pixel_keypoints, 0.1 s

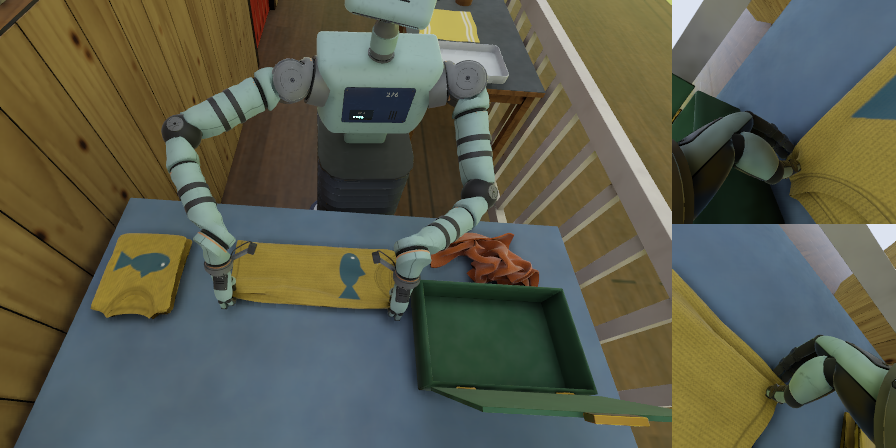R -277 188 895, -4 34 94, -5 94 -34, 15, tips 13 25 105, 18 53 106, 3 53 105. L 151 219 901, -4 35 94, 5 -94 35, 12, tips 13 -27 104, 18 -52 105, 4 -52 105. Base. Camera 1697, 5 -53 -85

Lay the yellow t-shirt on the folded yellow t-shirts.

R384593499398592501396615498t500495500i500506500m500506500 L564611499554608501554632497t500508500i500493500m500494500
